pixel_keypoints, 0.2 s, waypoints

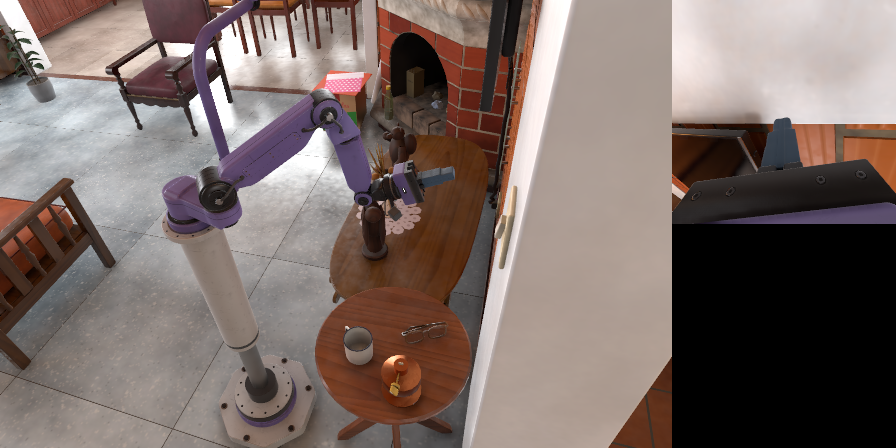R 264 -117 1085, 89 -19 -42, 42 71 56, 0. Camera 1720, -10 -74 -67

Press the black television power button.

R573420514618391511621401510
